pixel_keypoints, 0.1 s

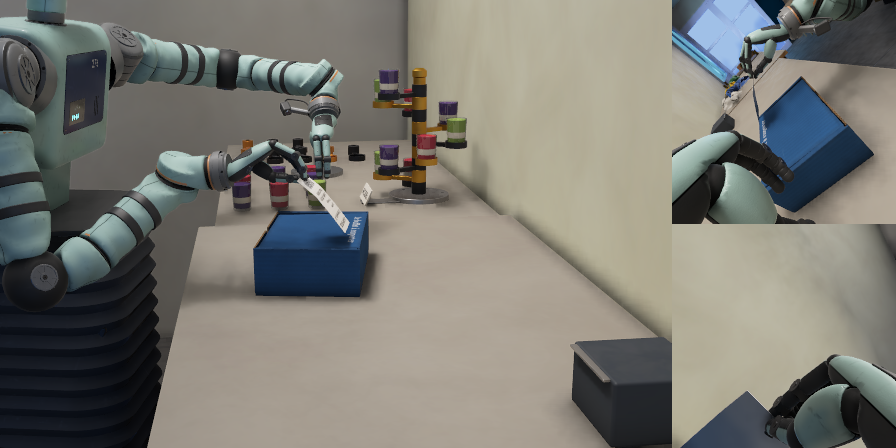R -58 -76 1437, 87 49 3, 48 -84 -26, 0, tips 12 37 103, 17 43 105, 3 44 105. L -29 -102 1725, 2 99 14, -9 -13 99, 36, tips 13 -15 105, 18 -64 105, 3 -63 105. Base. Camera 464, -2 -97 -25

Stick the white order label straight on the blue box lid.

R399373531458433532464418532t506527484i498477486m501488493 L484335473484428471484430473t500500500i500500500m500500500 B500500500
